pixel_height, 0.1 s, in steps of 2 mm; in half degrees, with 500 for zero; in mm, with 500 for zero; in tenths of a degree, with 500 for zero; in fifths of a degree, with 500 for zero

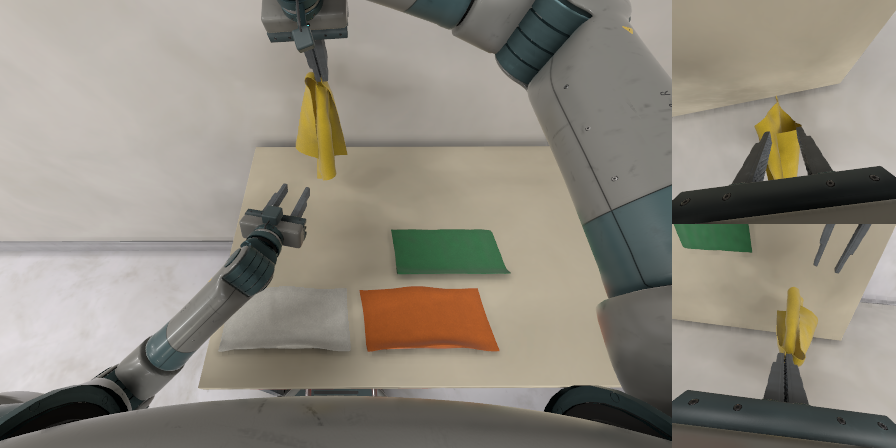R -30 294 585, 12 86 49, -99 9 8, 2. L -100 521 460, 21 25 94, -98 1 21, 46. Base. Head 0 55. Camera 1489, 0 82 57, 100 0 0

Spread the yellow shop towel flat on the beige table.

R321072598500500500498 L294191484 B500500500
